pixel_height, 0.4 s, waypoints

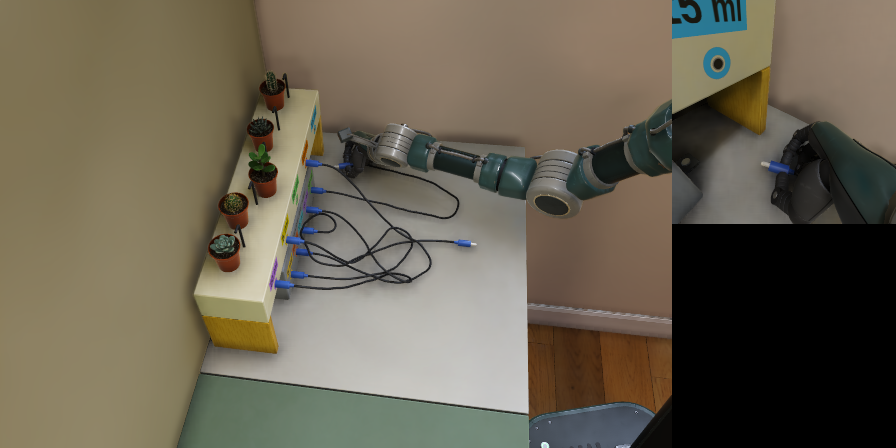R -37 1135 1046, -45 89 -2, -4 0 100, 1, tips 18 34 106, 20 56 108, 7 43 67, -10 40 59, -21 40 54. Base. Camera 1134, -4 79 61, 100 5 0

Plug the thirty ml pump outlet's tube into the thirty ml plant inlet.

R347152053500500500499t501508495i501491495m500500496r500501498l500501497 B500500500
